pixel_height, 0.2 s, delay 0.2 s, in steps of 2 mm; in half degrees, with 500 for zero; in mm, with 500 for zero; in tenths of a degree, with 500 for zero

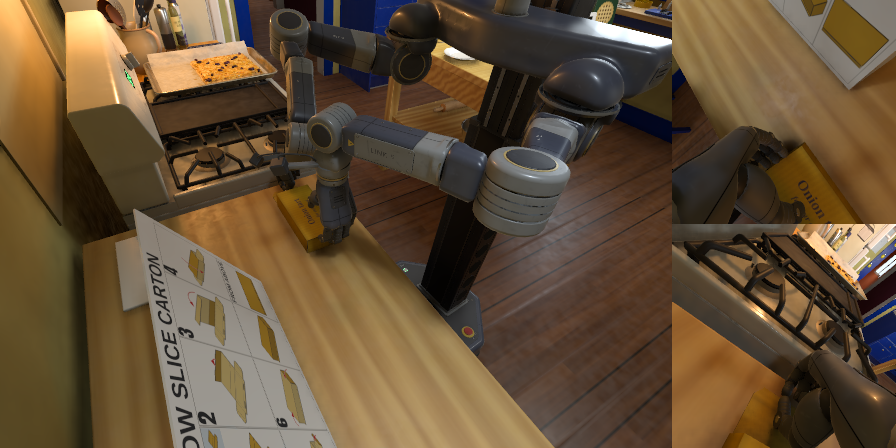R -127 604 753, 1 100 -3, -48 3 88, 0, tips 18 40 105, 19 56 107, 6 44 74, -10 40 66, -21 39 60. L -30 529 559, -29 80 52, -38 -60 71, 60, tips 15 -10 124, 21 -84 126, 4 -84 126, -13 -84 122, -28 -87 109. Base. Camera 1499, 1 69 72, 100 -2 0

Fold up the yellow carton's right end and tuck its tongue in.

R286192448486500492500t500496502i500501501m500500500r500500499l500500500 L317219485500500500499t500500500m500500500r500500500l500500500 B500500500
